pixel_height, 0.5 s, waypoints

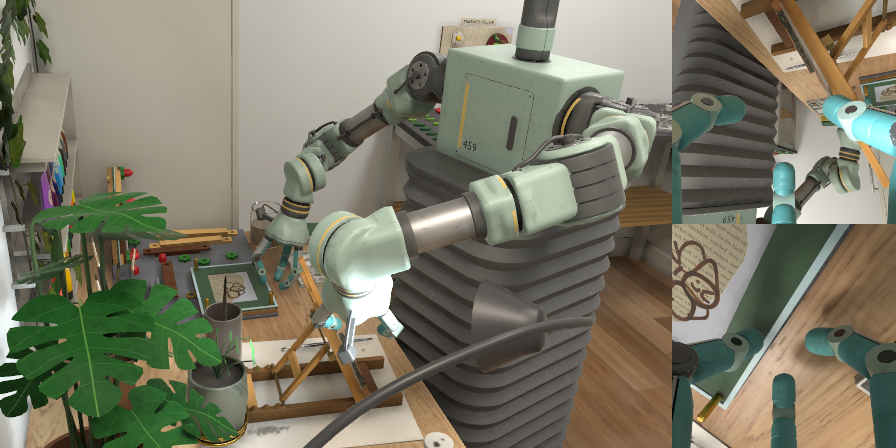R -86 729 1294, -22 96 -15, 92 26 29, 34, tips 0 -25 146, 22 13 147, -22 12 146. L 70 528 850, 13 75 65, -91 36 -22, 61, tips 0 39 147, 33 -19 146, -33 -19 146. Base. Camera 763, 3 42 91, 100 -6 0

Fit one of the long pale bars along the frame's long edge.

R274274040500500500499t500500500i500500500m500500500 L360311235500500500501t500500500i500500500m500499500 B500500500
